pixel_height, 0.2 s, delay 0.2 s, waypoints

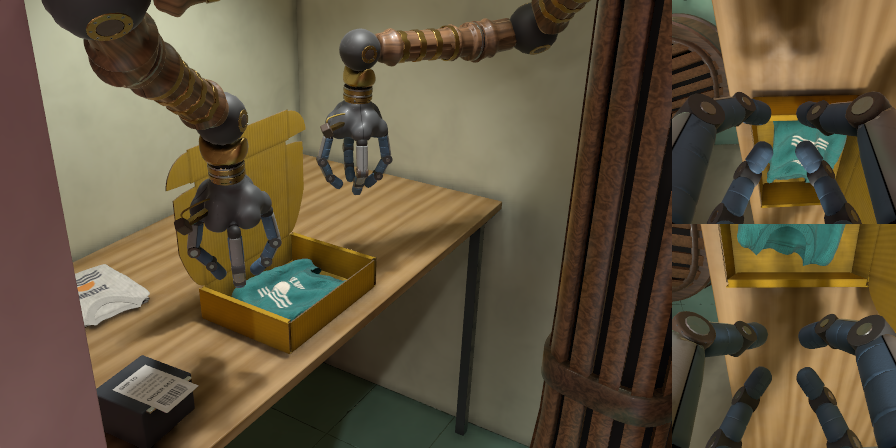R 32 612 1487, -4 100 2, -18 -3 98, 47, tips 0 -35 178, 32 0 177, 0 32 177, -32 0 178. L -177 629 1135, 1 99 11, -98 3 -18, 40, tips 0 30 179, 30 0 179, -1 -30 179, -30 0 179. Base. Camera 829, 0 43 90, 100 1 0

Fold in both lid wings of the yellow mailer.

R361175219501500500484t500511497i487500495m500487495r514500495 L229265209500500500501t500501500i500500500m500500500r500500500 B500500500
